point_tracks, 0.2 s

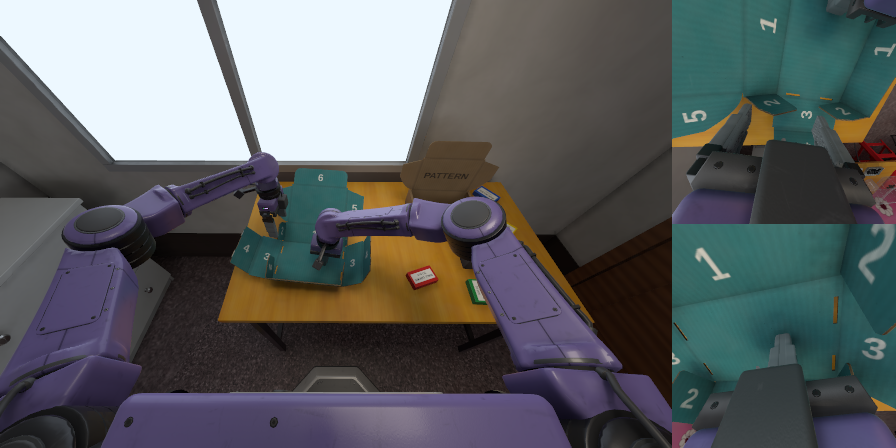R -42 126 774, -14 60 79, 98 17 4, 0. L -194 -3 749, 1 71 71, -11 70 -70, 88. Base. Head 0 52. Camera 1461, 0 -62 -79
0: (326.4, 240.9, 0.680)
1: (319.9, 259.0, 0.774)
2: (325.6, 260.0, 0.775)
10: (269.1, 193.5, 0.664)
11: (271.9, 234.1, 0.711)
12: (281.5, 211.4, 0.787)
base: (0.000, 0.000, 0.000)
head: (0.002, 0.906)

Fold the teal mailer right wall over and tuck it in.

0: (326.4, 242.5, 0.689)
1: (319.9, 260.3, 0.783)
2: (325.7, 261.2, 0.784)
10: (270.8, 198.6, 0.690)
11: (272.6, 237.7, 0.736)
12: (281.8, 215.6, 0.813)
